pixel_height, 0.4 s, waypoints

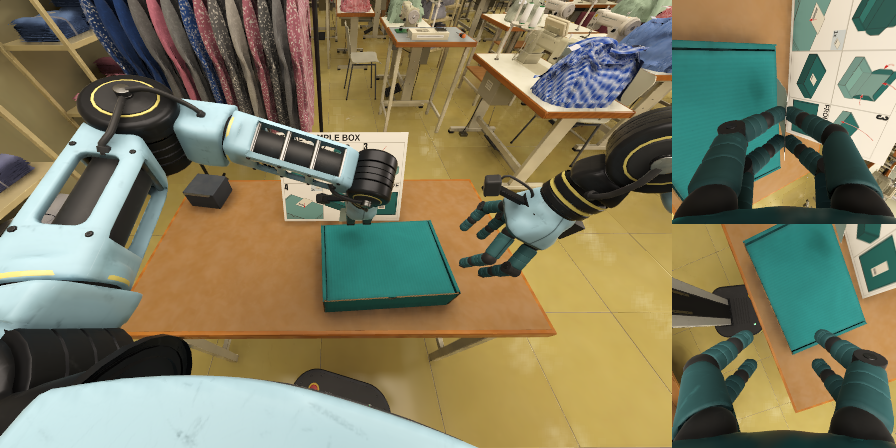R 246 335 212, -29 95 10, 34 0 94, 63, tips 18 -40 131, 19 40 131, -19 41 131, -19 -40 131. L 50 415 372, -2 87 50, -3 -50 87, 0, tips 18 7 131, 19 -5 130, -19 -6 131, -19 7 131. Base. Head 14 52. Camera 645, 0 79 62, 100 0 0

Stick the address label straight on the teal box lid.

R475246309501499499501t500500500i500500500m500500500 L390222215497497499500t500495498i500508496m500507497r500491496 B500500500 E501498
